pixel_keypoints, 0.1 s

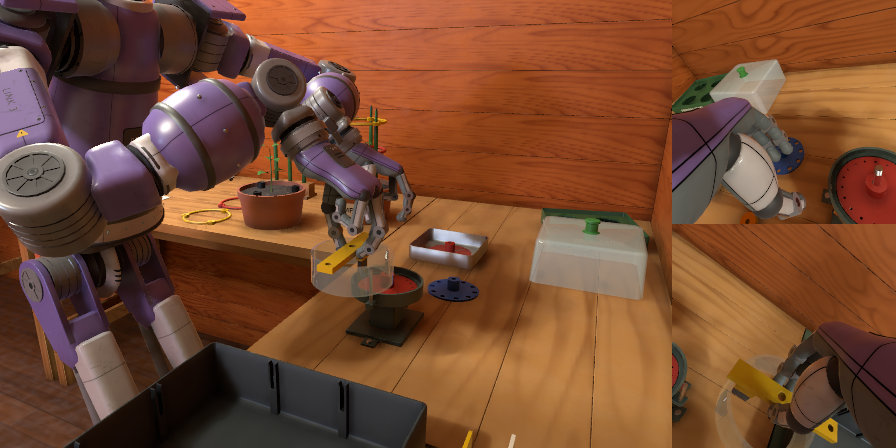R 22 28 684, 0 95 30, 89 13 -43, 17, tips 15 31 124, 24 63 125, 6 63 125, -10 43 56. L 91 -16 932, 7 100 5, -98 8 -15, 44, tips 15 -17 124, 24 -76 125, 6 -77 125, -10 -41 66. Base. Camera 434, -1 -95 -30

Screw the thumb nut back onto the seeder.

R529386571521509562535513572t502519493i499490497m500492496r500500500 L547384542533479559563476556t500500500i500500500m500500500r500500500 B500500500
